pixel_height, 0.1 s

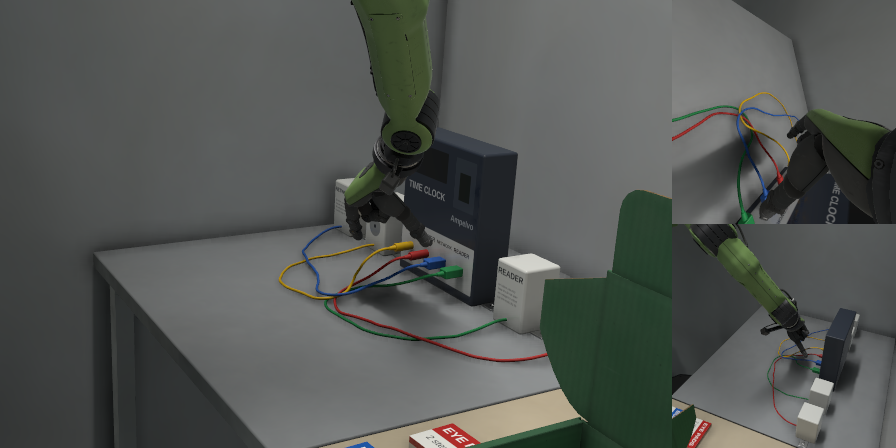R 93 393 1262, 41 85 32, -78 15 61, 70, tips 15 -11 123, 15 105 124, 6 43 74, -10 40 66. Base. Camera 484, 1 29 96, 100 -4 0

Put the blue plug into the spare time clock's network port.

R381235091495495501501t500499500i500501500m500500500r500500500 B500500500
